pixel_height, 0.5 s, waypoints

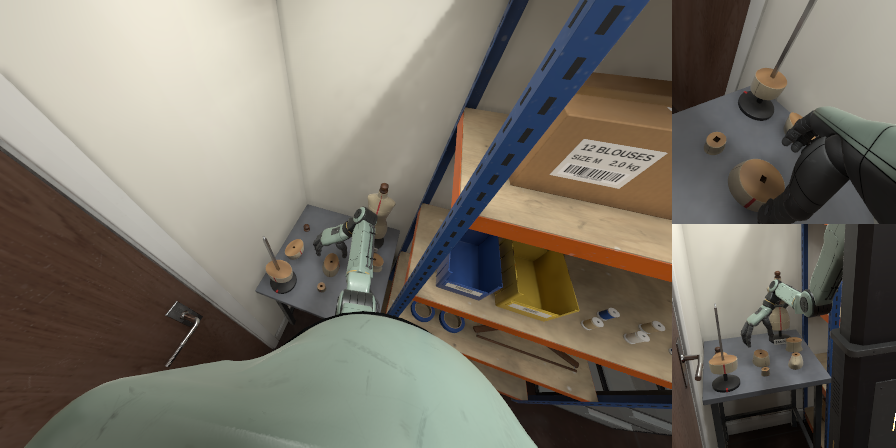R -20 865 499, -1 100 -7, -99 0 16, 93, tips 19 0 149, 27 112 150, 5 112 150, -16 113 146. Base. Head 21 52. Camera 975, 0 79 61, 100 0 0

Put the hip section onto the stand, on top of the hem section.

R331263021500500500501t500501500i500500500m500500500r500500500 B500500500
